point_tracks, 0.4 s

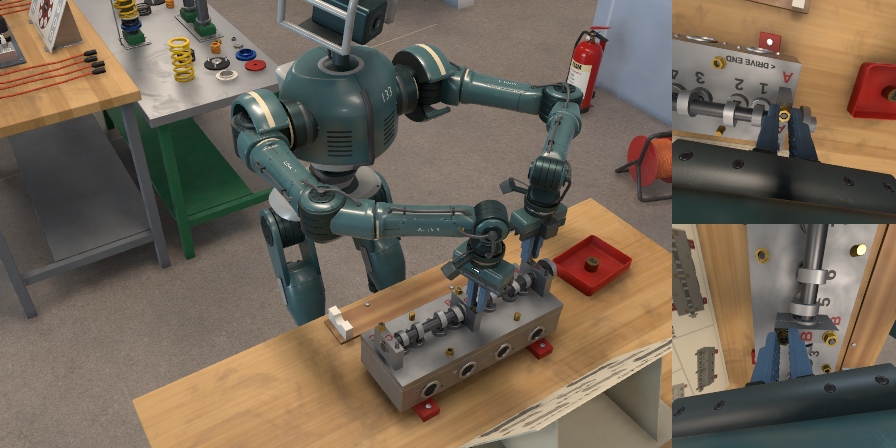R 277 155 1338, 1 77 64, -72 -44 54, 12. L 412 63 1445, 2 77 64, 89 -31 34, 12. Base. Camera 1162, -2 -77 -64
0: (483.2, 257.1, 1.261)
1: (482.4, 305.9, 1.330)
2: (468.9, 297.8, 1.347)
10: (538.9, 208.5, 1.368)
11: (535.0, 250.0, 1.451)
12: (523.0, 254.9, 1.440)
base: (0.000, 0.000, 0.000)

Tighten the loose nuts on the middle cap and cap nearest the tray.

0: (483.2, 257.4, 1.262)
1: (479.9, 310.6, 1.322)
2: (471.4, 293.5, 1.357)
10: (538.8, 208.5, 1.368)
11: (539.1, 253.2, 1.443)
12: (518.9, 251.8, 1.447)
